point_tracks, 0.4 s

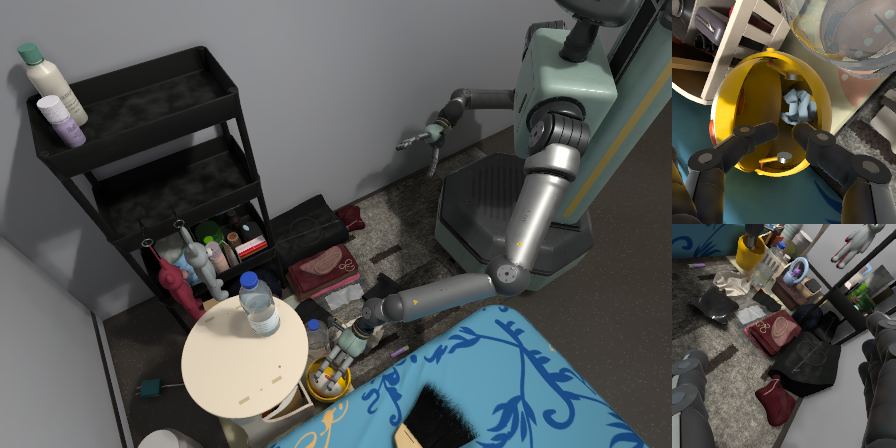R 286 -227 1403, -60 79 -16, -73 -61 -31, 126, tips 0 -75 145, 23 74 147, 0 74 147, -23 74 147. L 1 418 1199, -47 75 46, 40 -29 87, 10, tips 0 16 143, 23 -98 133, 0 -12 144, -23 -96 134. Camera 1352, -2 -61 -80
0: (434.6, 133.6, 1.422)
1: (429.2, 172.5, 1.425)
2: (401.8, 145.2, 1.380)
3: (0.000, -0.075, 0.145)
4: (0.023, 0.074, 0.147)
5: (0.000, 0.074, 0.147)
6: (-0.023, 0.074, 0.147)
10: (354.6, 336.5, 1.143)
11: (337.2, 358.2, 1.212)
12: (333.2, 364.1, 1.186)
13: (0.000, 0.016, 0.143)
14: (0.023, -0.098, 0.133)
15: (0.000, -0.012, 0.144)
16: (-0.023, -0.096, 0.134)

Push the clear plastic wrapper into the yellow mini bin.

10: (354.2, 336.7, 1.142)
11: (337.4, 357.5, 1.215)
12: (332.2, 365.2, 1.180)
13: (0.000, 0.019, 0.145)
14: (0.023, -0.102, 0.129)
15: (0.000, -0.018, 0.147)
16: (-0.023, -0.102, 0.129)
